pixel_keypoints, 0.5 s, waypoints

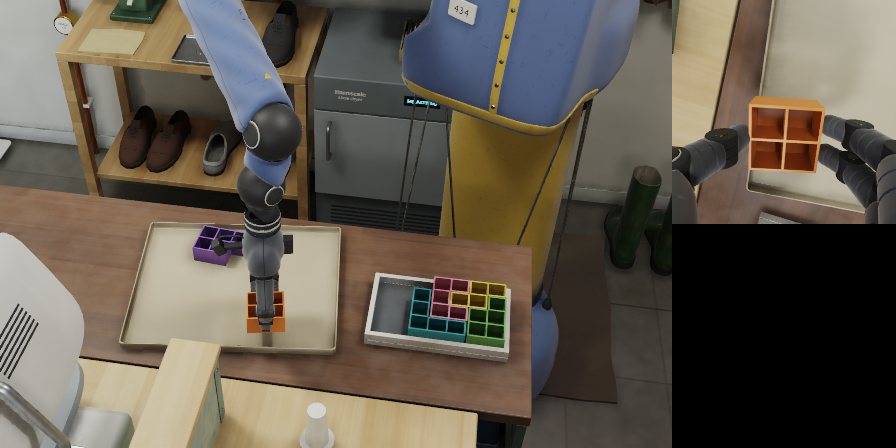R -125 140 1571, -3 77 64, -8 -64 76, 62, tips 0 -42 176, 15 42 178, -15 42 178. Base. Camera 1266, 1 -73 -68

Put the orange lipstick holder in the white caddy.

R482502515476608492476584492t500513498i500490499m500490499 B500500500
